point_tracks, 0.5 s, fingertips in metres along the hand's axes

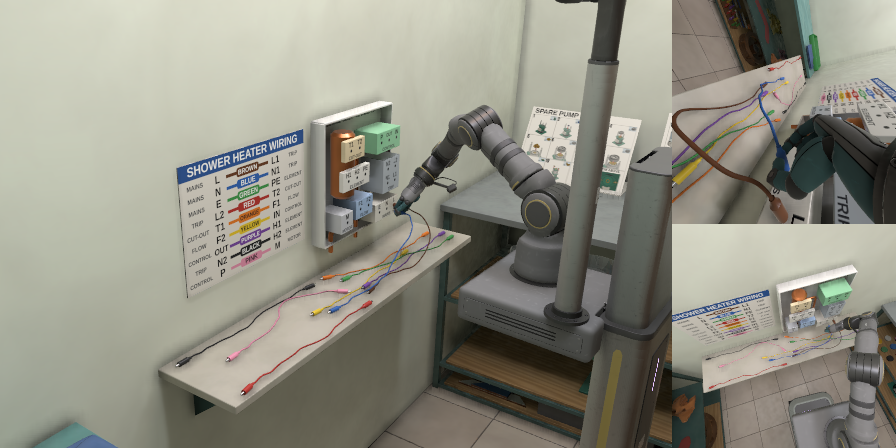R 181 -28 1967, -40 70 59, -59 29 -75, 3, tips 16 27 90, 15 47 91, 5 38 53. Base. Camera 835, 1 -93 -37
0: (417.4, 182.9, 1.896)
1: (399.7, 212.2, 1.975)
2: (395.6, 214.4, 1.958)
3 thumb: (0.016, 0.027, 0.090)
4 index: (0.015, 0.047, 0.091)
5 middle: (0.005, 0.038, 0.053)
base: (0.000, 0.000, 0.000)

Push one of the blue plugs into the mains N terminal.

0: (416.5, 182.4, 1.898)
1: (397.9, 211.8, 1.976)
2: (394.5, 213.7, 1.961)
3 thumb: (0.016, 0.032, 0.088)
4 index: (0.016, 0.042, 0.088)
5 middle: (0.005, 0.038, 0.052)
